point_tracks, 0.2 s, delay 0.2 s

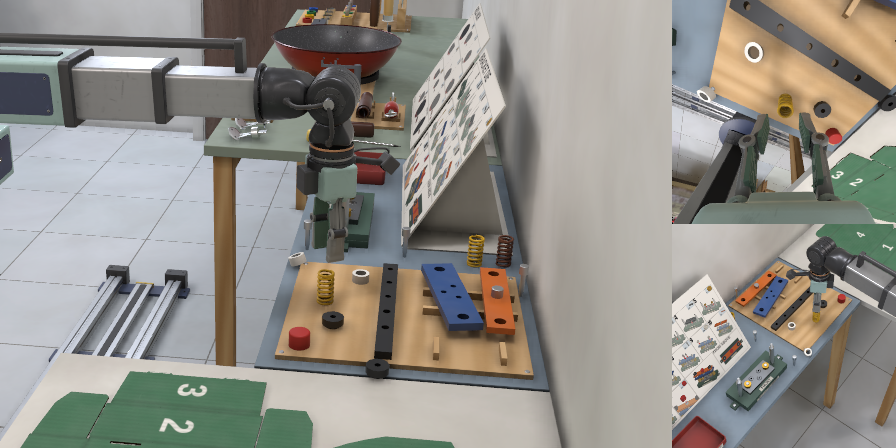R -12 31 1418, -4 92 40, 42 38 -82, 39. Camera 1487, 4 -92 -39
0: (329.8, 167.9, 1.370)
1: (318.6, 236.4, 1.442)
2: (335.3, 252.2, 1.393)

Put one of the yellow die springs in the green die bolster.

0: (329.1, 176.9, 1.374)
1: (317.9, 245.1, 1.445)
2: (334.5, 260.9, 1.396)
